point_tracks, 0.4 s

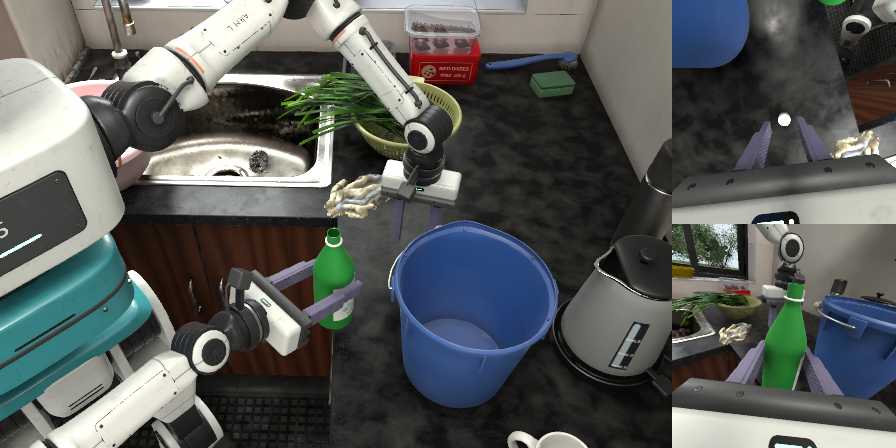R 2 83 947, 70 -31 64, 69 53 -50, 64. L 146 28 1120, 0 68 73, -96 -21 19, 48. Camera 889, 0 -68 -73
0: (279.4, 305.0, 0.870)
1: (318.7, 260.5, 0.968)
2: (354.9, 290.4, 0.926)
10: (418.3, 192.0, 1.033)
11: (394.3, 234.0, 1.127)
12: (429.8, 241.6, 1.114)

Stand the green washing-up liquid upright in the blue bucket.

0: (279.1, 304.7, 0.869)
1: (320.2, 261.5, 0.965)
2: (352.9, 288.5, 0.927)
10: (416.6, 201.5, 1.048)
11: (392.9, 242.1, 1.143)
12: (428.0, 249.6, 1.129)
